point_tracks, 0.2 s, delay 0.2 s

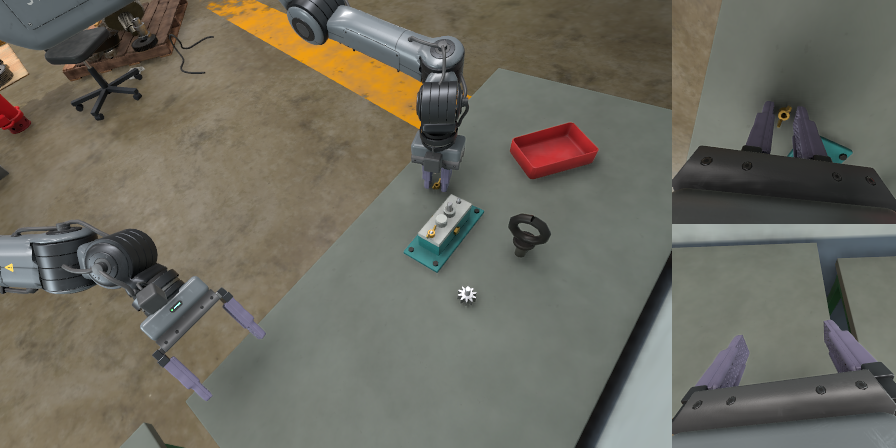R -150 195 530, 70 71 9, -60 64 -48, 94. L 222 -92 813, 20 58 79, 89 23 -39, 26. Base. Camera 1456, -20 -58 -79
0: (168.3, 300.9, 0.520)
1: (257.8, 327.9, 0.557)
2: (199.3, 393.4, 0.503)
10: (437.2, 139.9, 0.718)
11: (446.6, 183.2, 0.804)
12: (425.5, 179.3, 0.822)
base: (0.000, 0.000, 0.000)

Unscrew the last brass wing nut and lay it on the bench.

0: (168.3, 300.9, 0.519)
1: (257.8, 327.9, 0.557)
2: (199.3, 393.4, 0.503)
10: (437.3, 128.7, 0.694)
11: (446.9, 174.6, 0.780)
12: (425.3, 170.6, 0.798)
